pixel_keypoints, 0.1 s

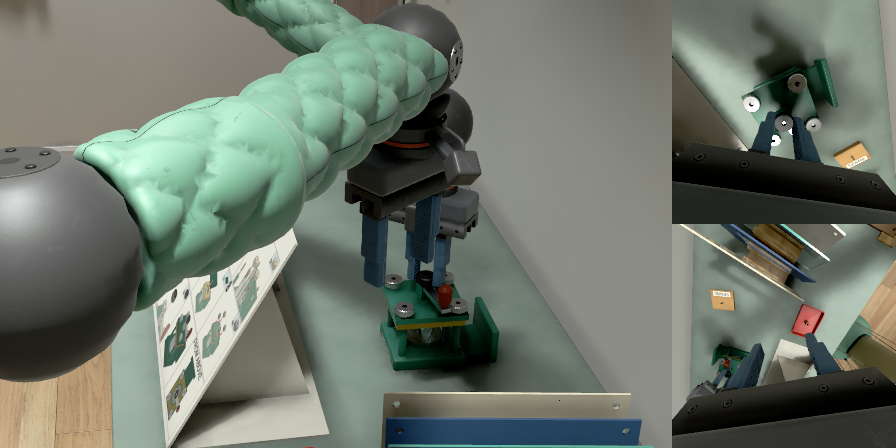R 61 35 1078, -3 88 47, -72 31 -63, 58. L 117 62 1448, -2 89 46, 88 23 -41, 25. Camera 845, 2 -89 -46

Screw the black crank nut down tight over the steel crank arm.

R568385501588536501533576501 L593452502597585499580568504
